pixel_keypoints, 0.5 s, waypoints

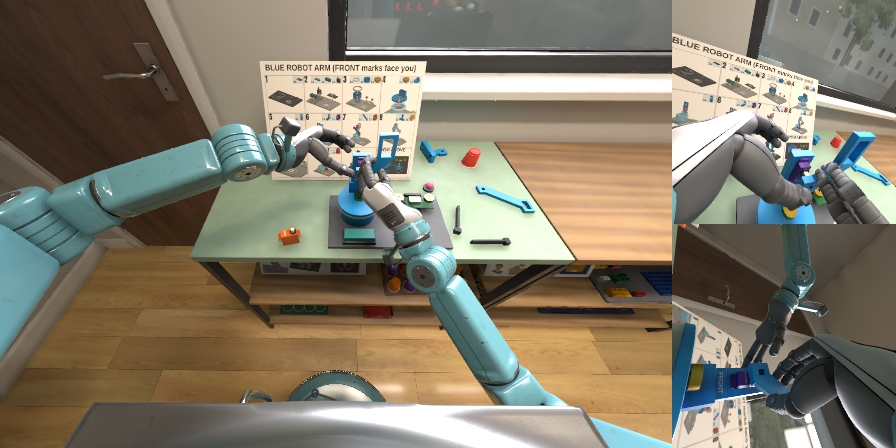R 79 -113 460, -2 -82 57, -73 -38 -57, 20, tips 15 26 124, 24 61 126, 7 62 125. L 26 -142 483, 87 31 40, -1 80 -60, 74, tips 15 -3 124, 24 -91 126, 7 -92 125. Base. Camera 1275, 0 -59 -80

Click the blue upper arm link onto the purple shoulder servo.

R546483490541419485534408502t502520494i498489497m499491496 L459362500512424496511381504t500500500i500500500m500500500 B500500500
